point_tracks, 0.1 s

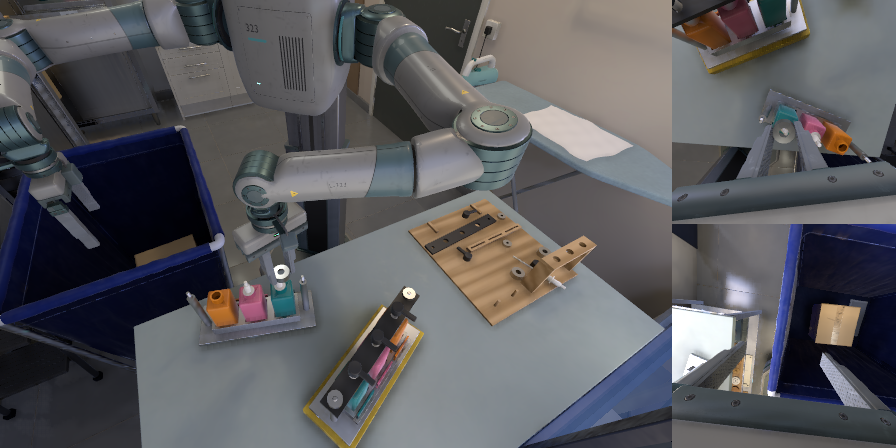R -604 -2 748, -1 67 74, -46 -66 59, 128. L -120 105 658, -1 67 74, -76 47 -44, 36. Base. Camera 789, 1 -67 -74
0: (58.6, 185.2, 0.659)
1: (90.4, 243.2, 0.704)
2: (91.3, 203.6, 0.792)
10: (272.3, 236.0, 0.570)
11: (269.1, 278.4, 0.646)
12: (290.6, 264.6, 0.671)
base: (0.000, 0.000, 0.000)

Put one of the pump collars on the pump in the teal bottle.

0: (58.6, 185.1, 0.659)
1: (90.4, 243.1, 0.704)
2: (91.2, 203.5, 0.792)
10: (271.6, 236.1, 0.574)
11: (269.7, 277.4, 0.652)
12: (288.8, 265.2, 0.674)
